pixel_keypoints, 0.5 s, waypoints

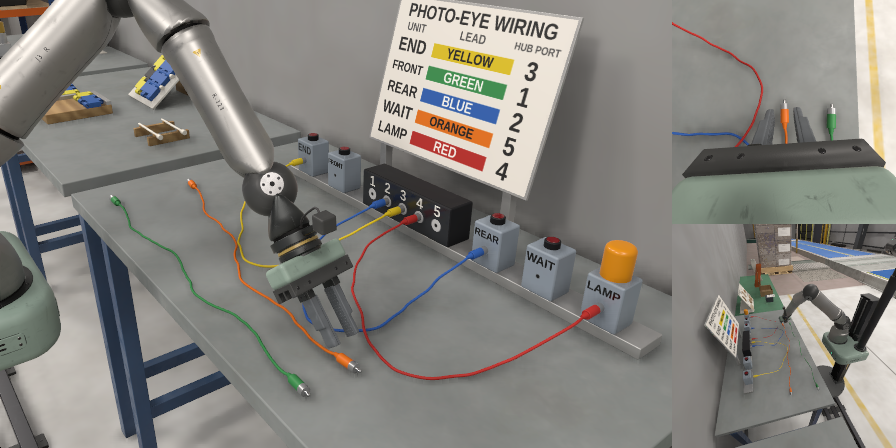R 6 151 876, 44 90 -4, -70 32 -64, 27. Base. Camera 573, 0 -90 -44

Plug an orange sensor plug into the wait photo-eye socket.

R476581513523687508498708510 B500500500
